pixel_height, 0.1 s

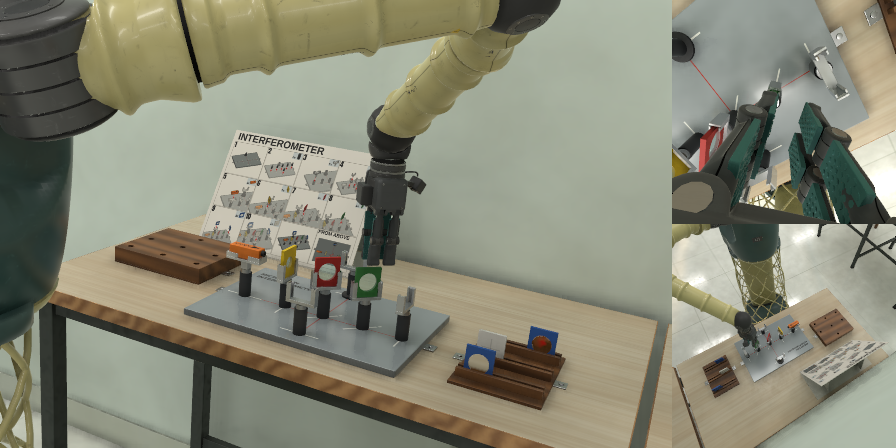R 116 430 1328, 0 100 1, 26 1 -96, 23. Base. Camera 590, 2 28 96, 100 -9 0

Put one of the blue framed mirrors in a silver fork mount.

R399262154500518500506 B500500500
